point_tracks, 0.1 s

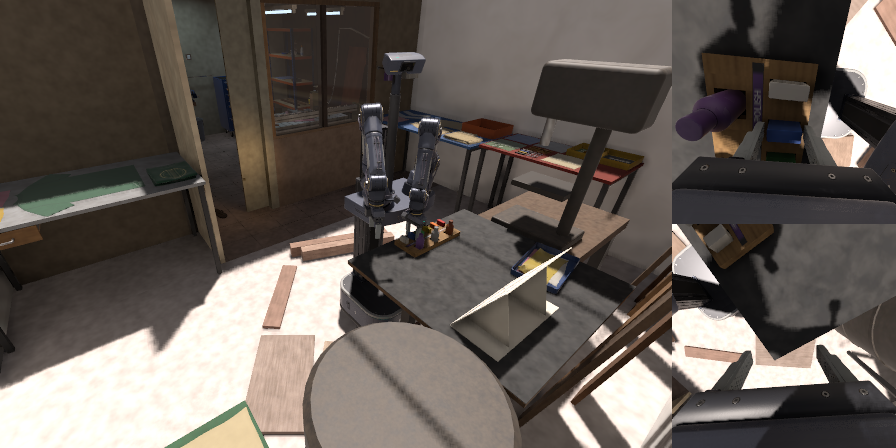R 169 26 1481, 0 86 51, 17 50 -85, 88. L 385 55 1701, 0 86 51, -58 -42 70, 54. Base. Camera 1759, 0 -86 -51
0: (375.1, 204.6, 1.420)
1: (370.4, 222.7, 1.527)
2: (376.9, 235.4, 1.435)
10: (414.4, 213.1, 1.639)
11: (406.2, 230.7, 1.726)
12: (417.0, 237.2, 1.675)
base: (0.000, 0.000, 0.000)

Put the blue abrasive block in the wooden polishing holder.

10: (415.0, 208.5, 1.626)
11: (406.7, 226.5, 1.713)
12: (417.6, 232.9, 1.662)
